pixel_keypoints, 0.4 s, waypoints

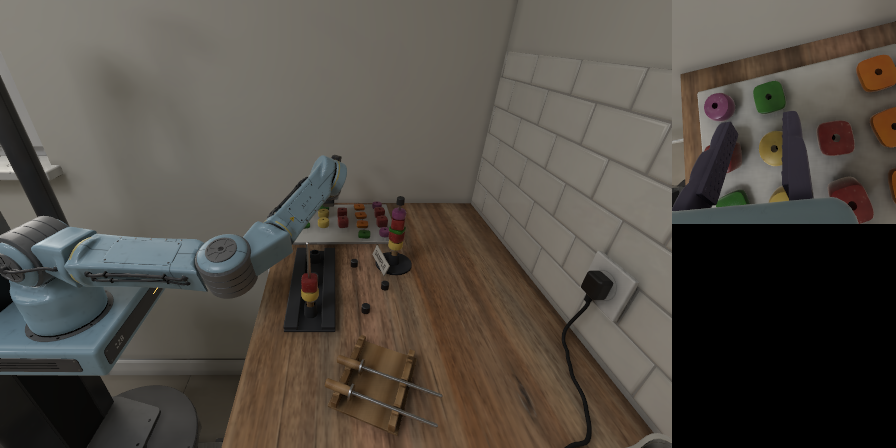R -20 -78 1004, 0 21 98, 100 1 0, 40. Camera 503, 1 -87 -50

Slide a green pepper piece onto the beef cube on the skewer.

R494439510483458508503458510
